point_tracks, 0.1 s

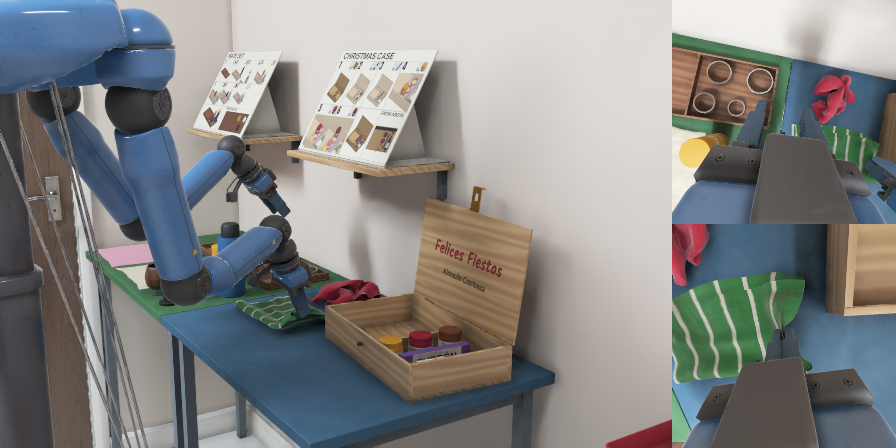R -80 208 1913, 27 86 43, 51 25 -82, 5. L -156 -40 2189, 53 70 47, 51 18 -84, 50. Base. Camera 662, -1 -98 -21
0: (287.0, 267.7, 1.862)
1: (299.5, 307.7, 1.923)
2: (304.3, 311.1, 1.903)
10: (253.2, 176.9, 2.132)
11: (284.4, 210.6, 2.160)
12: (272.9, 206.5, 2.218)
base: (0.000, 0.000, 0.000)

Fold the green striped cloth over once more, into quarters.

0: (285.9, 265.6, 1.866)
1: (298.5, 305.7, 1.926)
2: (302.4, 308.6, 1.910)
10: (253.1, 176.9, 2.132)
11: (284.3, 210.6, 2.159)
12: (272.9, 206.5, 2.218)
